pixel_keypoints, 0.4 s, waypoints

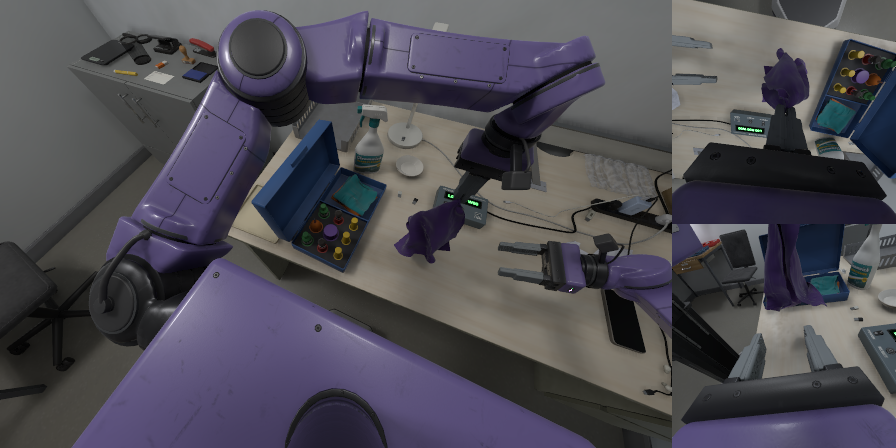R 394 82 522, -88 -10 47, 33 -83 45, 55. L 254 -62 451, -2 51 86, -92 -35 19, 3. Base. Head 25 62. Camera 697, 0 -47 -88

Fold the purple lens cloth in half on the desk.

R725545536662560510658521507 L662379496620450497627455498 B500500500
